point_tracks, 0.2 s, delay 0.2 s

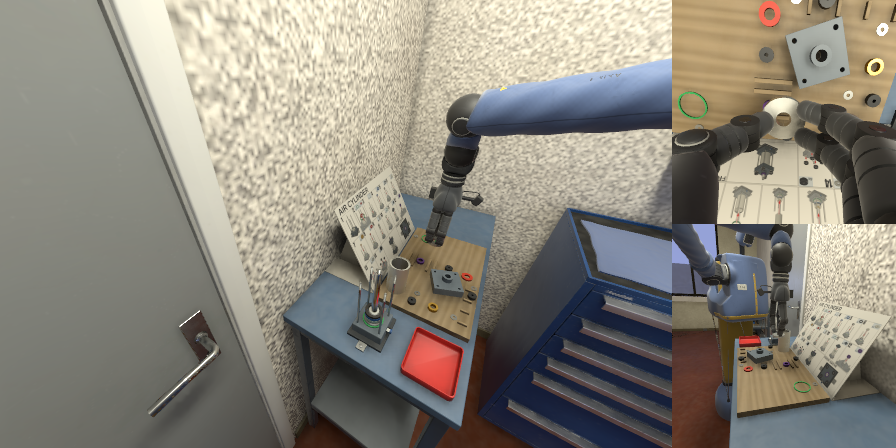R 316 35 757, 0 83 56, -53 48 -70, 21, tips 0 -22 176, 15 22 178, -15 22 178. Base. Camera 618, 0 -83 -56
0: (445.7, 200.4, 0.690)
1: (437.5, 230.8, 0.772)
2: (434.4, 237.5, 0.743)
3: (0.000, -0.022, 0.176)
4: (0.015, 0.022, 0.178)
5: (-0.015, 0.022, 0.178)
base: (0.000, 0.000, 0.000)

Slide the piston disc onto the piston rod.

0: (433.6, 198.0, 0.618)
1: (425.2, 233.4, 0.693)
2: (422.7, 238.2, 0.674)
3: (0.000, -0.004, 0.170)
4: (0.015, 0.008, 0.174)
5: (-0.015, 0.007, 0.173)
